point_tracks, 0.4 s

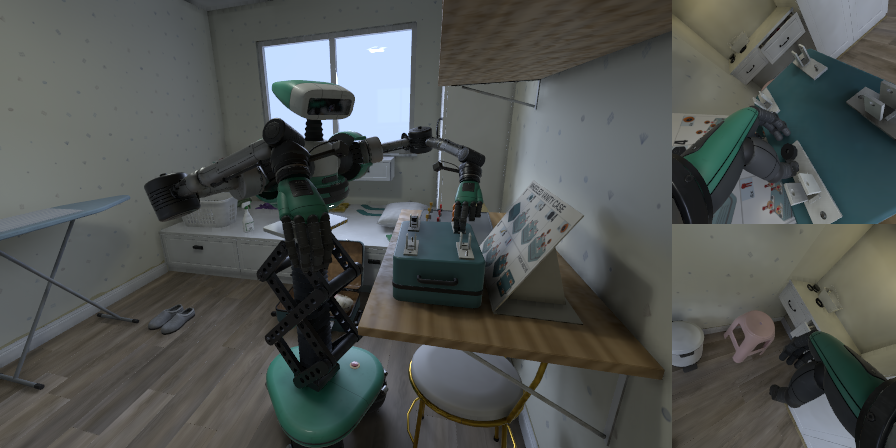R -34 56 553, 5 95 30, 34 27 -90, 42, tips 15 18 125, 21 75 125, 4 76 125, -12 76 122, -28 78 109. L 383 6 993, 3 95 30, 38 -29 88, 42, tips 15 -18 125, 24 -75 126, 6 -75 125, -10 -40 66, -21 -39 59. Base. Camera 1336, -4 -95 -30
0: (310.0, 186.9, 0.516)
1: (310.4, 249.6, 0.580)
2: (320.7, 262.7, 0.525)
3: (0.015, 0.018, 0.125)
4: (0.021, 0.075, 0.125)
5: (0.004, 0.076, 0.125)
6: (-0.012, 0.076, 0.122)
7: (-0.028, 0.078, 0.109)
10: (462.6, 186.5, 0.957)
11: (459.6, 222.1, 1.020)
12: (458.8, 228.0, 0.966)
13: (0.015, -0.018, 0.125)
14: (0.024, -0.075, 0.126)
15: (0.006, -0.075, 0.125)
16: (-0.010, -0.040, 0.066)
17: (-0.021, -0.039, 0.059)
base: (0.000, 0.000, 0.000)

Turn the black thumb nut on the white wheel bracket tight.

0: (310.3, 186.8, 0.516)
1: (310.7, 249.5, 0.581)
2: (321.0, 262.6, 0.525)
3: (0.015, 0.019, 0.124)
10: (462.8, 186.8, 0.951)
11: (459.7, 222.6, 1.015)
12: (458.9, 228.5, 0.960)
16: (-0.010, -0.041, 0.066)
